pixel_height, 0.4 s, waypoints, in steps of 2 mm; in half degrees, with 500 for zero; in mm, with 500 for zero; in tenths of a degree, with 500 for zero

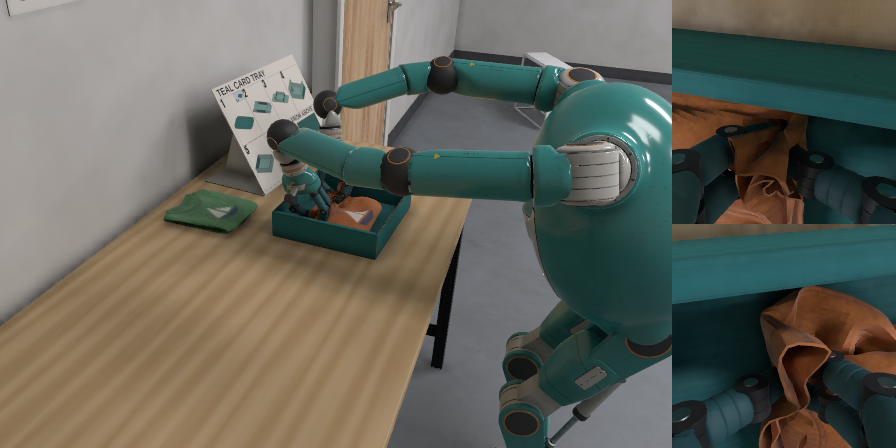R 24 721 1437, 12 94 -31, 90 -24 -36, 0, tips 0 -4 141, 12 7 144, -12 9 145. L -27 716 1308, 30 94 14, -90 23 36, 0, tips 0 3 140, 12 -13 146, -12 -11 145. Base. Camera 1548, 2 48 87, 100 -3 0

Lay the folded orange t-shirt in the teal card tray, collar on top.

R334197413501500503500t500520487i500482491m500480490 L312219416501500502500t500481488i500524488m500521490 B500500500
